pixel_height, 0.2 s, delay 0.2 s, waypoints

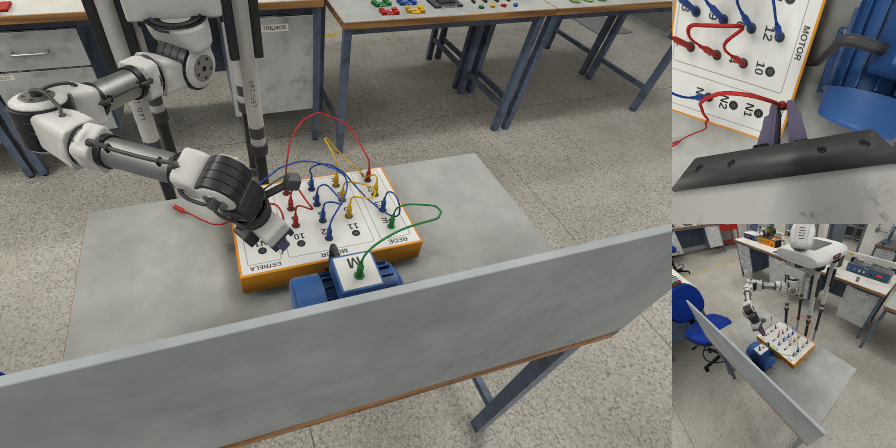R -80 603 494, 28 92 27, 71 -1 -70, 11. Base. Camera 746, 4 74 67, 100 -5 0

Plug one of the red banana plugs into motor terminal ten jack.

R295227123515514484489 B500500500
